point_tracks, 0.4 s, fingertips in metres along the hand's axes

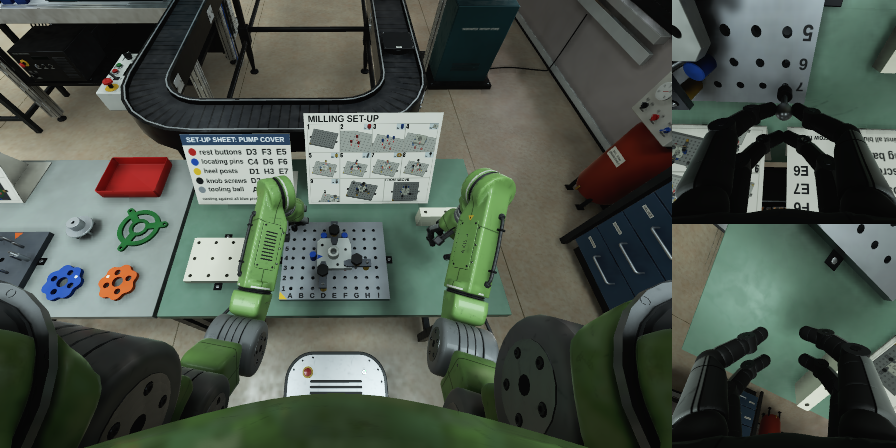R 301 61 767, 0 50 86, -60 -69 40, 34, tips 19 -25 146, 18 25 146, -18 25 146, -18 -25 147. L -133 -20 860, 0 17 99, -100 1 0, 14, tips 19 15 146, 18 -15 146, -18 -5 145, -18 5 146. Base. Head 0 60. Camera 816, 0 -50 -87
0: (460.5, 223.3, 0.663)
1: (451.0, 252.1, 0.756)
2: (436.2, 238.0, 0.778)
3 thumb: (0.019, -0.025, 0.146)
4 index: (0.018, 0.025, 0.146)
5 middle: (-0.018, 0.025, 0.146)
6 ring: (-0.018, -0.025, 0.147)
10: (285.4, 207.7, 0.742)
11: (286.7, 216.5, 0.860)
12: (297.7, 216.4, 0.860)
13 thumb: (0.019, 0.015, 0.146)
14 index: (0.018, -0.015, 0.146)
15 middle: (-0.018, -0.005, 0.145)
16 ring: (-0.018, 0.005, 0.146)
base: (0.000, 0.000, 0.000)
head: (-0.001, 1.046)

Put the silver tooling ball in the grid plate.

0: (460.4, 223.3, 0.663)
1: (451.0, 252.1, 0.756)
2: (436.2, 238.1, 0.778)
4 index: (0.018, 0.026, 0.146)
5 middle: (-0.018, 0.025, 0.147)
10: (285.7, 208.4, 0.745)
11: (289.2, 217.1, 0.863)
12: (295.7, 217.0, 0.863)
13 thumb: (0.019, 0.002, 0.140)
14 index: (0.018, 0.004, 0.138)
15 middle: (-0.018, 0.011, 0.136)
16 ring: (-0.018, -0.012, 0.136)
head: (-0.001, 1.045)
